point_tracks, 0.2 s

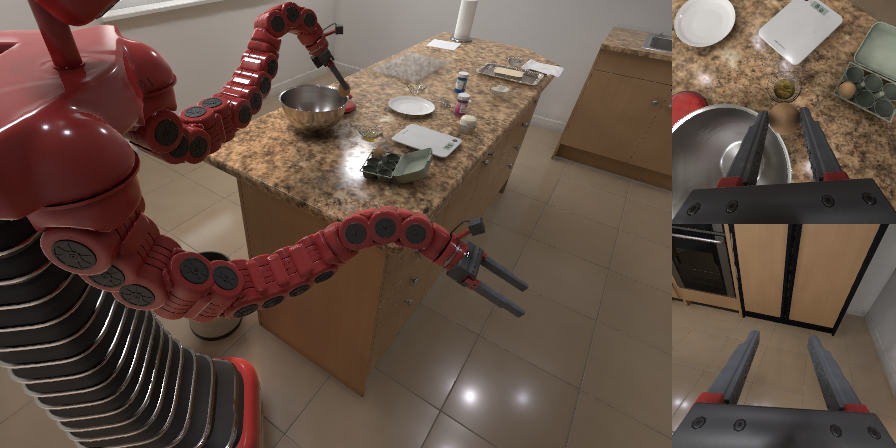R 350 141 742, 83 55 -7, -44 56 -70, 59. L 25 -470 1298, 54 56 63, 23 62 -75, 38. Camera 1602, 3 -77 -64
0: (464.1, 261.4, 0.751)
1: (519.7, 282.6, 0.770)
2: (515.3, 311.5, 0.714)
10: (322.5, 52.8, 1.222)
11: (344.7, 85.8, 1.276)
12: (340.5, 79.8, 1.319)

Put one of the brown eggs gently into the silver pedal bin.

0: (464.3, 261.6, 0.750)
1: (520.0, 282.8, 0.769)
2: (515.5, 311.8, 0.713)
10: (304.8, 44.2, 1.238)
11: (328.4, 75.7, 1.298)
12: (323.9, 70.0, 1.337)
